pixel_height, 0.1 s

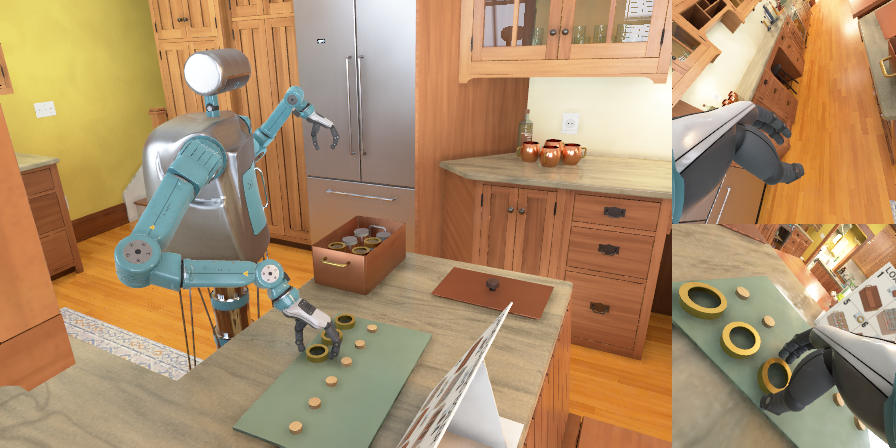R -82 706 1012, 0 100 0, 94 0 -33, 64, tips 15 7 124, 24 86 125, 7 86 125. L -65 413 1937, 0 100 0, -99 0 -14, 44, tips 15 -18 124, 24 -76 125, 6 -76 126. Base. Camera 735, -2 36 93, 100 5 0

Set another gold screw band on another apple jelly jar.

R316350024500500500501t500500500i500500500m500500500 L324145323500500500501t500500500i500500500 B500500500
